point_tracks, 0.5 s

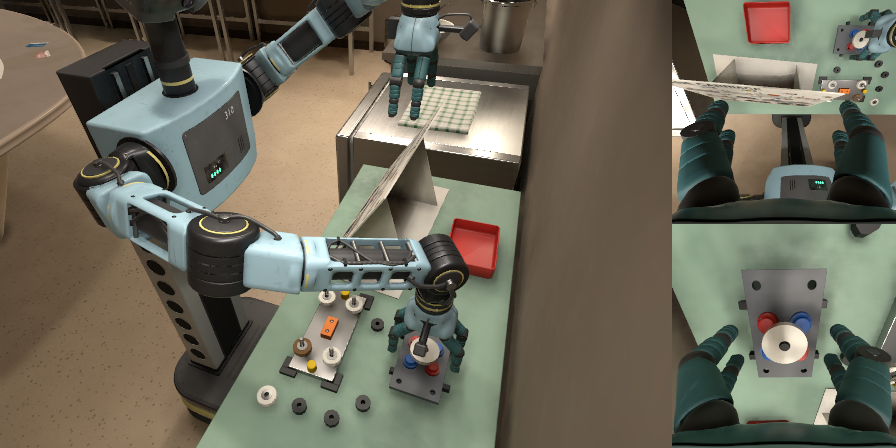R 162 222 756, 5 74 67, -93 -21 31, 96, tips 19 -56 131, 19 56 132, -19 55 131, -19 -56 131. L 136 -229 740, 4 74 67, -37 63 -68, 112, tips 19 66 131, 19 -66 131, -19 -66 131, -19 66 131. Base. Camera 729, -5 -74 -67
0: (431.5, 305.5, 0.676)
1: (457.4, 356.3, 0.738)
2: (393.5, 336.8, 0.774)
3: (0.019, -0.056, 0.131)
4: (0.019, 0.056, 0.132)
5: (-0.019, 0.055, 0.131)
6: (-0.019, -0.056, 0.131)
10: (418.2, 20.2, 0.660)
11: (402.6, 109.6, 0.695)
12: (420.7, 78.0, 0.784)
13: (0.019, 0.066, 0.131)
14: (0.019, -0.066, 0.131)
15: (-0.019, -0.066, 0.131)
16: (-0.019, 0.066, 0.131)
base: (0.000, 0.000, 0.000)

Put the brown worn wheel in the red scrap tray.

0: (368.0, 294.9, 0.658)
1: (390.4, 336.6, 0.736)
2: (352.1, 323.3, 0.761)
3: (0.019, -0.032, 0.131)
4: (0.019, 0.036, 0.131)
5: (-0.019, 0.033, 0.131)
6: (-0.019, -0.032, 0.131)
10: (417.8, 20.1, 0.659)
11: (402.4, 109.5, 0.695)
12: (420.5, 77.8, 0.784)
